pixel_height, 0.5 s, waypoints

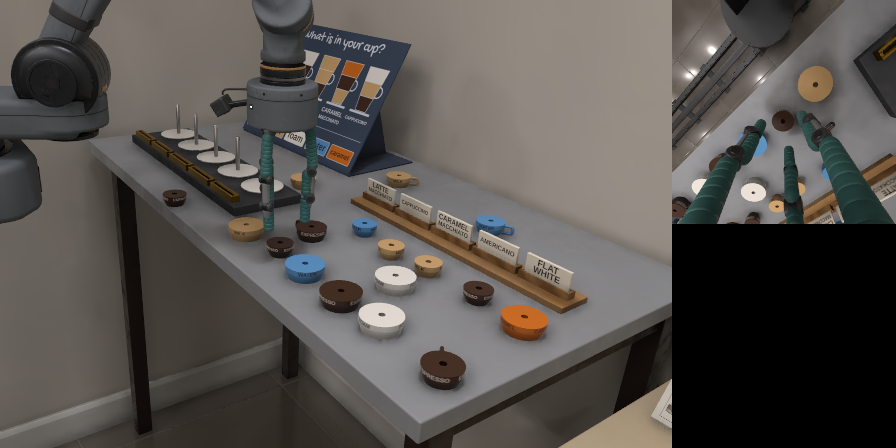R -64 376 909, 0 100 0, -58 0 81, 57. Base. Camera 444, 2 39 92, 100 -5 0

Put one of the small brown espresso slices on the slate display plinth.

R279233033 B500500500
